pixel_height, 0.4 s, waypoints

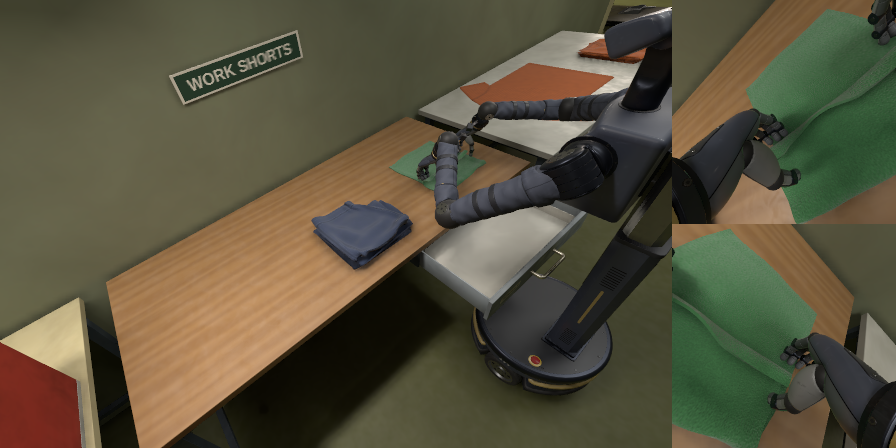R 461 852 1258, 11 98 -13, -66 17 73, 55, tips 15 12 125, 21 82 126, 4 82 126, -13 82 122, -28 84 109. L 289 853 1098, 10 98 -14, 56 -17 -81, 56, tips 15 -11 125, 21 -82 125, 4 -82 126, -12 -82 122, -27 -84 109. Base. Camera 1013, -11 69 71, 99 16 0

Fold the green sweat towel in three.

R452129252514498513501t500500500i500500499m500500500r500500500l501500501 L418152252515503511501t500500500i500500500m500500500r500500500l500500500 B500500500
